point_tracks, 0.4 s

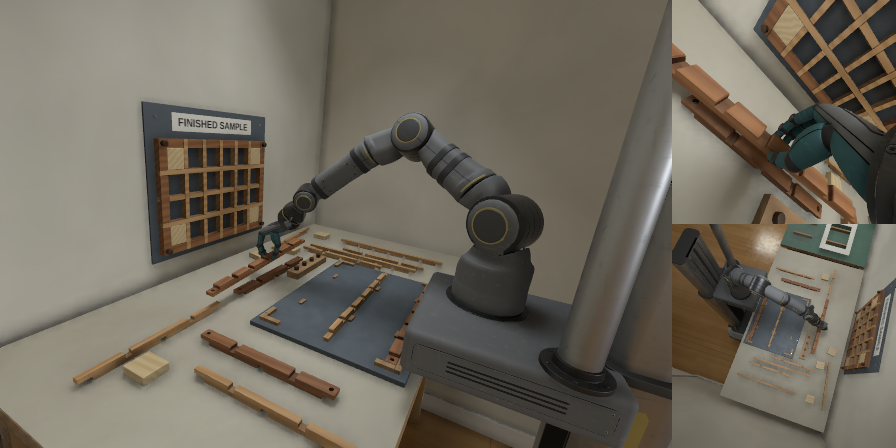R -195 91 951, -10 96 27, -89 -21 41, 17, tips 12 24 104, 20 53 106, 5 54 104. Base. Camera 1236, 9 -96 -27
0: (269.5, 214.4, 0.919)
1: (272.9, 255.9, 0.944)
2: (262.6, 252.8, 0.959)
3: (0.012, 0.024, 0.104)
4: (0.020, 0.053, 0.106)
5: (0.005, 0.054, 0.104)
base: (0.000, 0.000, 0.000)

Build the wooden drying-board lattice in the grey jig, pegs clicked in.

0: (309.4, 221.4, 0.904)
1: (309.8, 262.8, 0.932)
2: (303.2, 260.9, 0.941)
3: (0.014, 0.039, 0.099)
4: (0.019, 0.046, 0.102)
5: (0.005, 0.048, 0.102)
